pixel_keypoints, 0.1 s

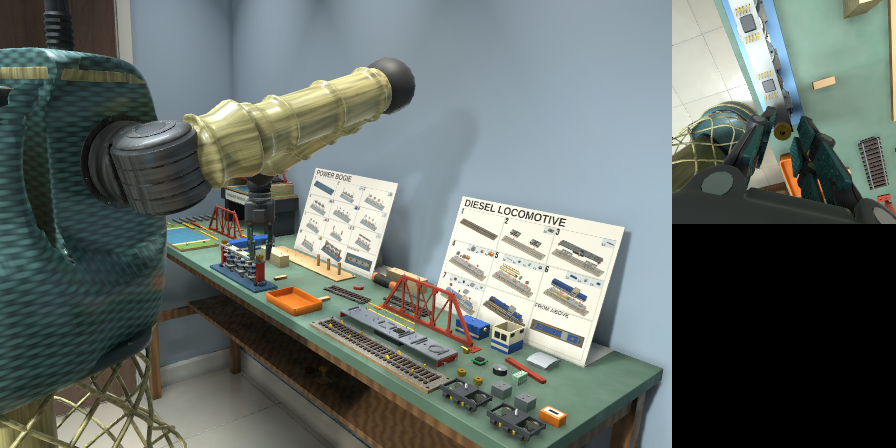R -213 78 1518, -3 98 22, 100 1 8, 30. Base. Camera 529, 3 -97 -22

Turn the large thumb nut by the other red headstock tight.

R424478499417540500430540499 B500500500
